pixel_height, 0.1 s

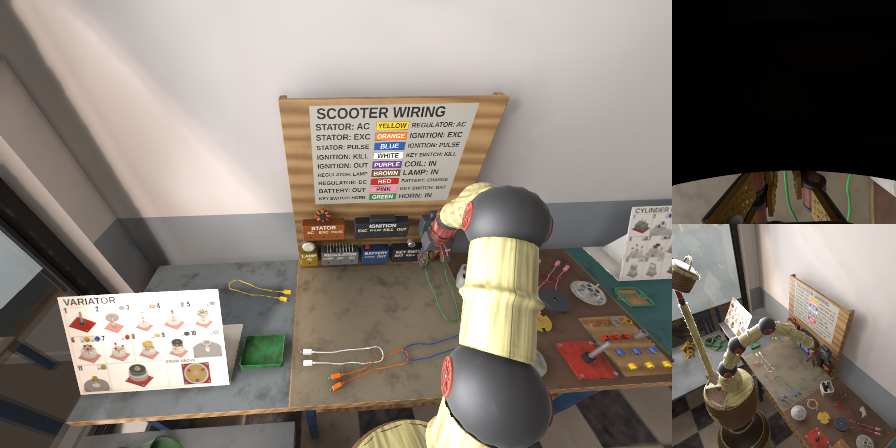R 345 770 678, -2 98 22, 100 0 8, 11. Base. Camera 864, 0 65 76, 100 0 0

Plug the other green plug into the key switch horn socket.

R423261093500500500512
